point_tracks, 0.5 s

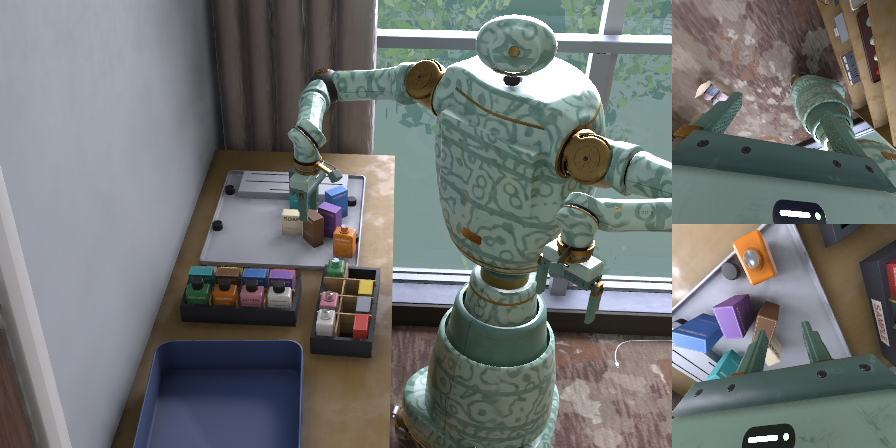R -68 -33 2201, 0 82 57, -40 52 -75, 47. L 458 156 1765, 0 82 57, -65 -43 62, 110. Base. Camera 1352, 0 -82 -57
0: (306.8, 168.5, 2.133)
1: (313.4, 203.0, 2.227)
2: (302.0, 216.7, 2.176)
10: (572.9, 252.8, 1.696)
11: (537.9, 285.5, 1.805)
12: (590.8, 317.1, 1.724)
base: (0.000, 0.000, 0.000)

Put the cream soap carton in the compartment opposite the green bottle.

0: (292.2, 156.5, 2.190)
1: (295.7, 189.9, 2.286)
2: (291.3, 204.1, 2.231)
10: (572.9, 252.9, 1.696)
11: (537.9, 285.6, 1.805)
12: (590.8, 317.2, 1.724)
